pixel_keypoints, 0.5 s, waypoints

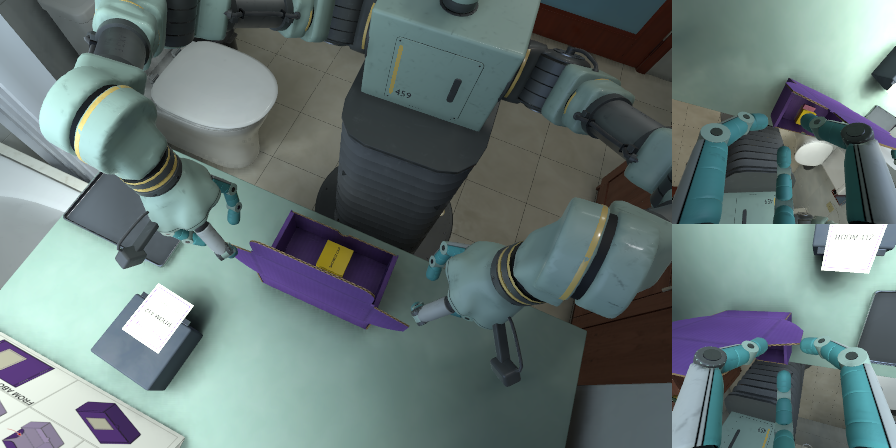R -166 16 562, 20 47 86, -55 -68 50, 43, tips 0 -30 146, 26 15 147, -26 15 146. L 136 97 522, -28 30 91, -82 42 -39, 44, tips 0 30 147, 26 -15 147, -26 -15 147. Base. Camera 745, 4 -40 -92

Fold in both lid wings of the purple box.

R357477581406555570390515563t500502500i498499500m501499500 L598628602538640593575632576t500498500i498501500m502501500 B500500500
